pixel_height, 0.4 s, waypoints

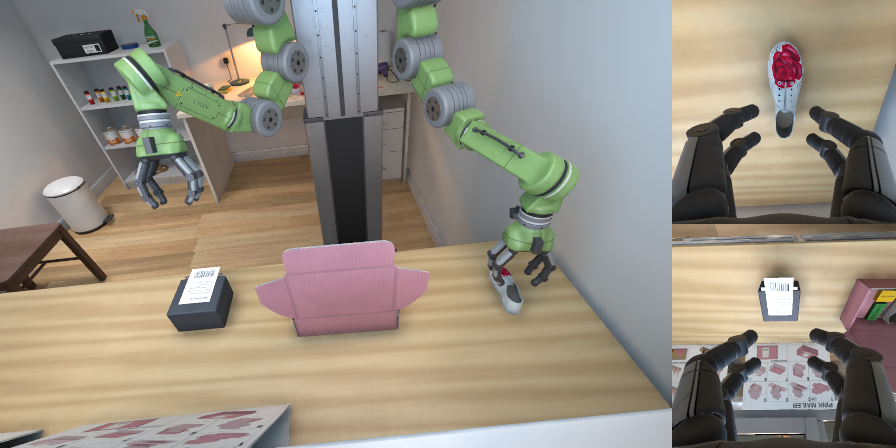R -392 378 577, 2 93 -38, 100 0 6, 58, tips 19 -37 147, 18 37 147, -18 36 147, -18 -37 147. L 365 603 491, -1 99 -10, 100 0 -9, 56, tips 18 36 147, 18 -36 147, -18 -36 147, -18 36 147. Base. Camera 683, -6 64 77, 100 9 0

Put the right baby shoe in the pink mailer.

R174198305500500500501t500499499i500500500m500500500r500500500 L508288034500499500489t500495500i500505500m500506500r500494500 B500500500
